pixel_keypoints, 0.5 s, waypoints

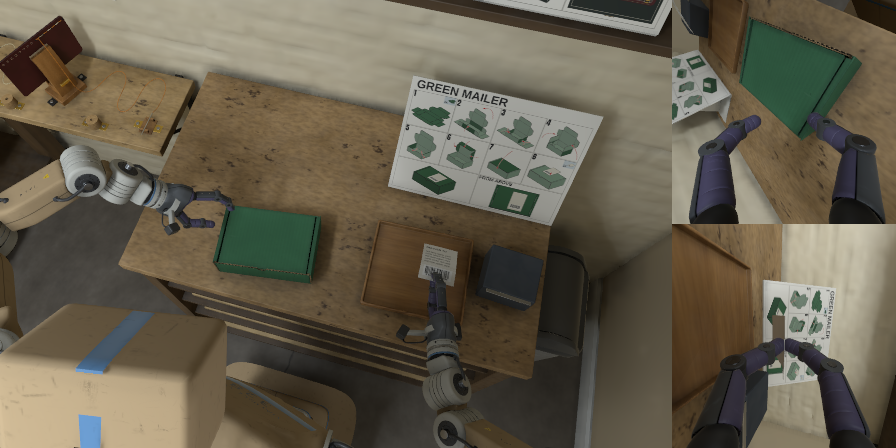R 208 118 1103, 2 -79 62, 7 -61 -79, 0, tips 0 -6 145, 0 6 146. L -263 -20 1177, 66 26 70, -71 52 47, 55, tips 0 36 146, 0 -35 147. Base. Camera 2073, 0 -40 -92

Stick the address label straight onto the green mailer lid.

R537636517532565515533557516t500508496i500487494 L336462500374497499392473501t500500500i500500500 B500500500
